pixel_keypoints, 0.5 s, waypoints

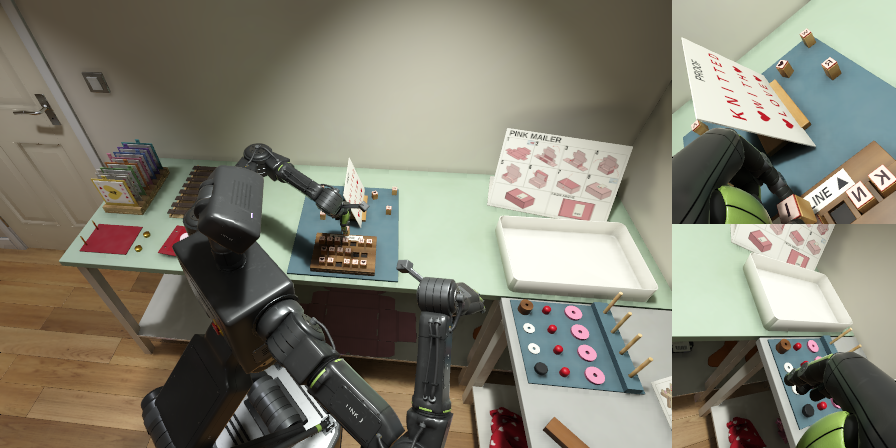R 263 211 925, 2 70 72, 78 -46 42, 96, tips 15 -12 123, 21 106 124, 4 106 125, -13 107 122, -28 104 102. L 34 13 1387, 9 75 65, -21 65 -73, 6, tips 15 -32 124, 16 -62 125, 7 -45 63, -10 -43 56, -22 -42 51. Base. Camera 1107, -2 -70 -72

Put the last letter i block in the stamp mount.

R622589499595656500628614500 L513476511516519513517514508t501486495i502513495m500500500r500500500l500500500 B500500500
